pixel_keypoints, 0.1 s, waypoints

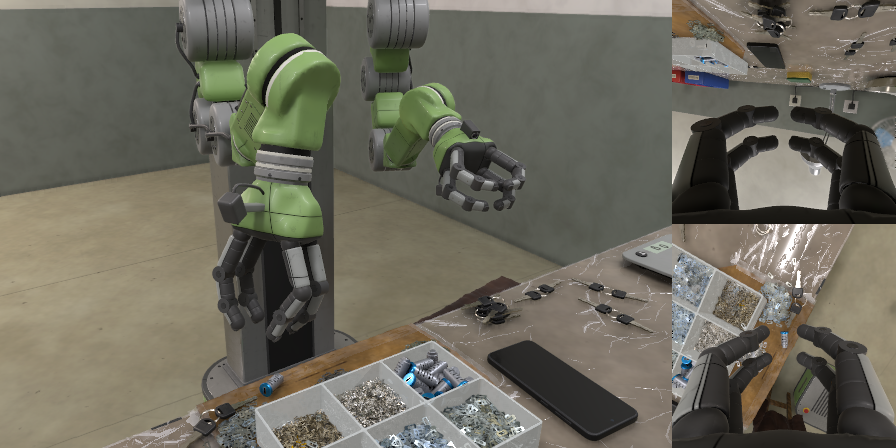R -75 102 614, -13 98 12, -88 -17 44, 30, tips 18 -23 146, 18 23 147, -18 23 146, -18 -23 147. L 232 -34 810, 30 65 -70, 94 -5 35, 11, tips 18 14 131, 18 -13 131, -18 -13 131, -18 13 131. Camera 1185, 0 -93 -38

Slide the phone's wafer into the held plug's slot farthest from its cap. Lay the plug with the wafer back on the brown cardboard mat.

R442475499447646502412631498t500501500i500500500m500500500r500500500 L623391500672462501651463499t500500500i500500500m500500500r500500500
